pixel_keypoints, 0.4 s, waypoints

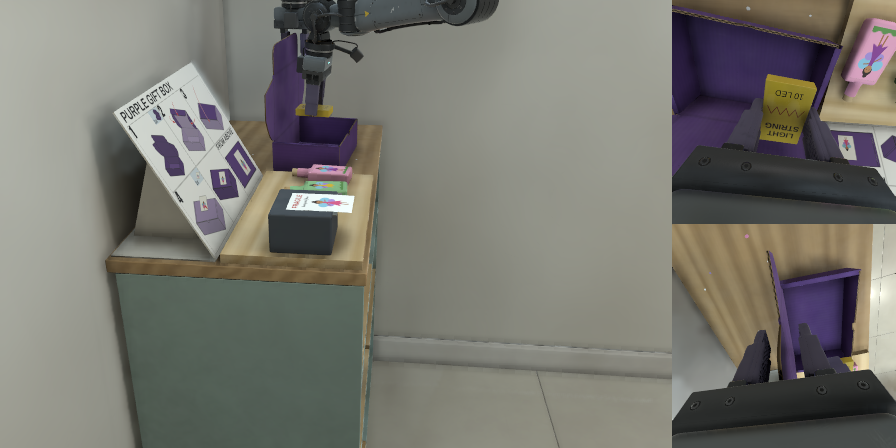R -103 -422 1644, -1 91 42, 98 9 -17, 36. L -52 -277 1532, -10 90 43, -20 41 -89, 48. Base. Camera 542, 1 -91 -42

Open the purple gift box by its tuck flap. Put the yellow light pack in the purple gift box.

R465154533455224532475226532 L485235551477312554483304546 B500500500
